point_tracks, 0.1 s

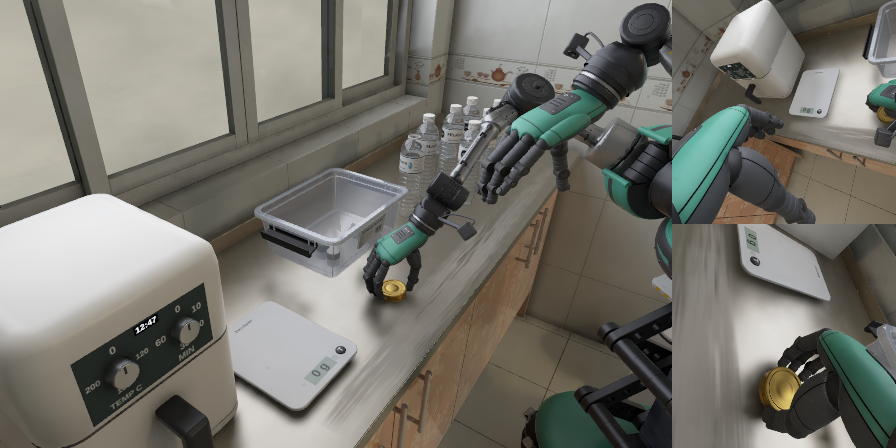R 118 131 951, -1 86 51, -94 17 -30, 51, tips 15 14 124, 21 79 125, 4 82 125, -13 77 122, -28 77 109. L 261 -53 653, -1 87 50, 99 -7 14, 96, tips 15 12 123, 21 -106 124, 4 -106 125, -13 -107 122, -28 -104 102. Camera 604, 1 -87 -50
0: (398.0, 237.7, 0.889)
1: (409.3, 284.2, 0.961)
2: (377.4, 291.7, 0.940)
3: (0.015, 0.014, 0.124)
4: (0.021, 0.079, 0.125)
5: (0.004, 0.082, 0.125)
6: (-0.013, 0.077, 0.122)
7: (-0.028, 0.077, 0.109)
10: (542.8, 98.5, 0.593)
11: (561.8, 182.4, 0.661)
12: (483.9, 187.6, 0.645)
13: (0.015, 0.012, 0.123)
14: (0.021, -0.106, 0.124)
15: (0.004, -0.106, 0.125)
16: (-0.013, -0.107, 0.122)
17: (-0.028, -0.104, 0.102)

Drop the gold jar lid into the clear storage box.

0: (400.7, 219.6, 0.876)
1: (409.4, 269.2, 0.944)
2: (383.5, 274.6, 0.928)
3: (0.015, 0.030, 0.122)
4: (0.021, 0.071, 0.125)
5: (0.004, 0.076, 0.125)
6: (-0.012, 0.075, 0.122)
10: (543.1, 98.1, 0.593)
11: (562.0, 182.1, 0.661)
12: (484.0, 187.3, 0.645)
